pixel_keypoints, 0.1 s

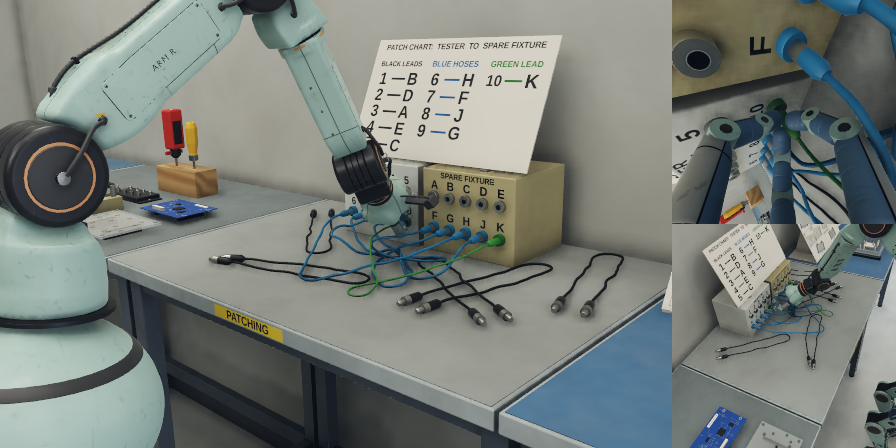R 121 -7 1385, 33 34 88, -64 76 -6, 5, tips 0 -10 147, 9 5 144, -10 3 144. Base. Camera 415, -4 -96 -26

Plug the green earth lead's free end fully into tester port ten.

R544460500566485500556502500t500498500i502502500m498501500
